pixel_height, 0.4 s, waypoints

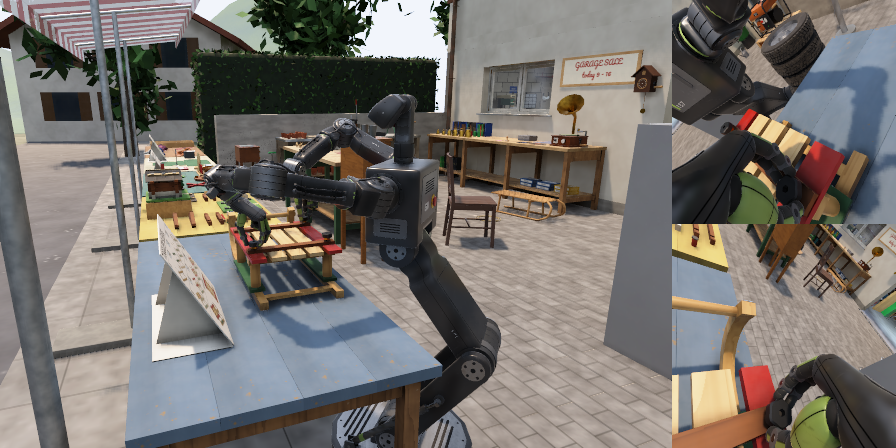R -122 411 1681, -1 100 0, 38 0 93, 26, tips 14 26 124, 24 68 125, 6 66 125, -10 43 56, -22 42 51. L -255 410 1360, 1 100 2, -100 0 10, 26, tips 17 -26 124, 25 -66 126, 5 -67 126, -10 -43 56, -22 -42 51. Base. Camera 592, 0 25 97, 100 0 0

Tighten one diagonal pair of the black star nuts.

R303216180500495499516t501492500i500506500m500508500r500496505l501497503 L253241181499496500516t499507500i499490499m501493499r500501503l500501503 B500500500
